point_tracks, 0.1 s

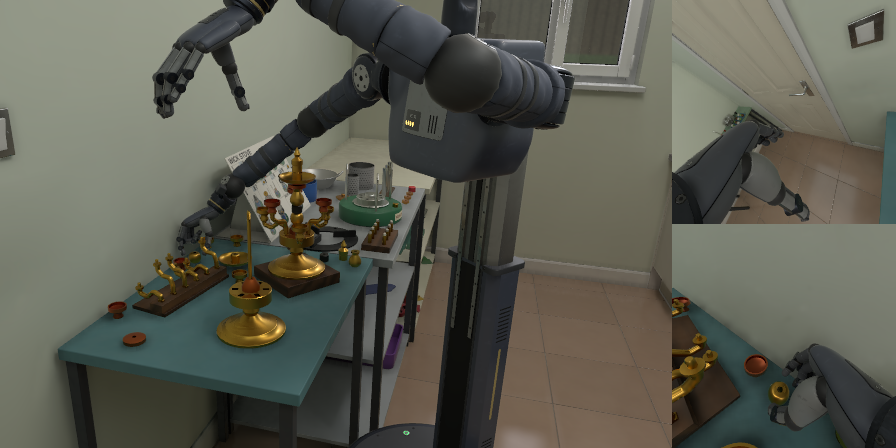R -412 78 1629, -1 99 -10, -100 -1 -6, 28, tips 15 17 124, 15 77 125, 6 44 74, -10 40 67, -22 39 60. L -187 -169 798, -3 94 33, 84 -16 52, 96, tips 15 12 123, 21 -106 124, 4 -106 125, -13 -107 122, -28 -104 102. Base. Camera 656, 3 -94 -33
0: (194.2, 208.9, 1.641)
1: (201.4, 250.1, 1.630)
2: (184.5, 249.9, 1.627)
3: (0.015, 0.017, 0.124)
4: (0.015, 0.077, 0.125)
5: (0.006, 0.044, 0.074)
6: (-0.010, 0.040, 0.067)
7: (-0.022, 0.039, 0.060)
10: (199.1, 13.9, 0.759)
11: (241.3, 102.1, 0.828)
12: (162.8, 105.9, 0.768)
13: (0.015, 0.012, 0.123)
14: (0.021, -0.106, 0.124)
15: (0.004, -0.106, 0.125)
16: (-0.013, -0.107, 0.122)
17: (-0.028, -0.104, 0.102)
base: (0.000, 0.000, 0.000)

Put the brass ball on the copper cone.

0: (194.5, 212.4, 1.644)
1: (201.6, 253.4, 1.634)
2: (184.6, 253.3, 1.631)
6: (-0.010, 0.040, 0.066)
7: (-0.021, 0.039, 0.060)
10: (199.1, 13.9, 0.758)
11: (241.3, 102.1, 0.828)
12: (162.8, 106.0, 0.768)
